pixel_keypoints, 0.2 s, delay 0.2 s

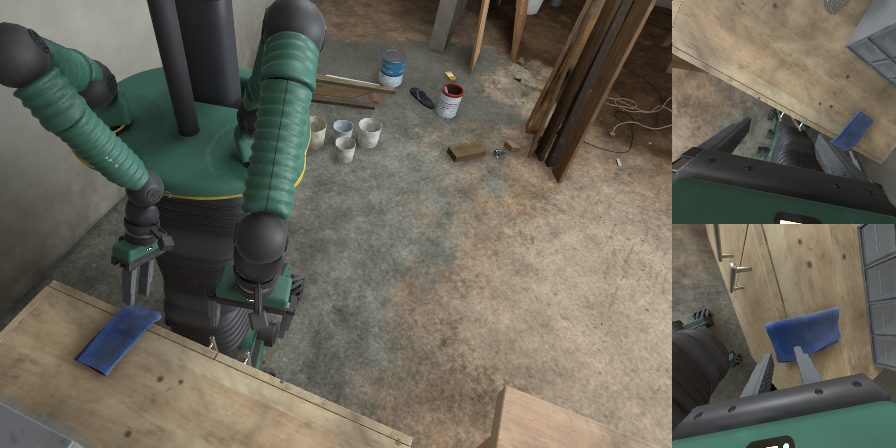R -450 159 1018, -24 88 40, -34 31 -89, 36. L -155 179 808, -21 62 76, -97 -20 -10, 110. Base. Camera 1807, 7 -64 -77

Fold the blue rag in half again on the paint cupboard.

R297540475306598483283613489 L418597500 B500500500
